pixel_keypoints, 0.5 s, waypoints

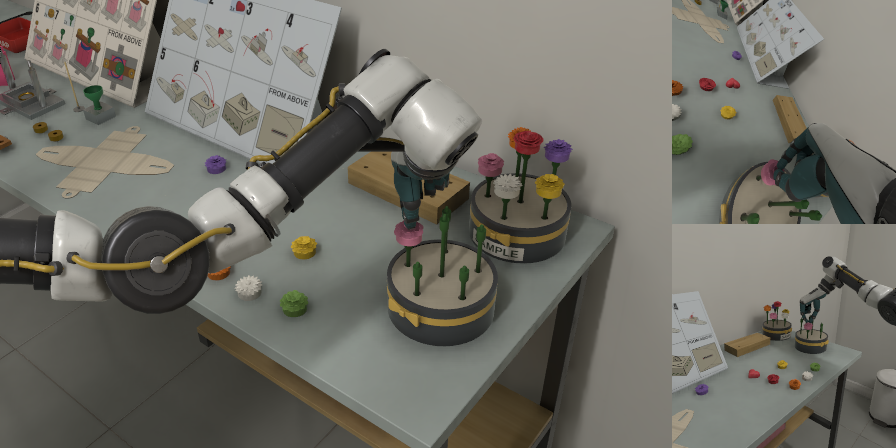R 96 -10 960, 6 79 61, -5 -61 79, 0, tips 15 38 123, 17 52 122, 7 44 66, -10 42 58, -21 41 53. Base. Camera 725, -5 -79 -61

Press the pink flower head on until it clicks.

R574371499575498496572477503t500495502i498517505m499499508r500498507l500499507 B500500500
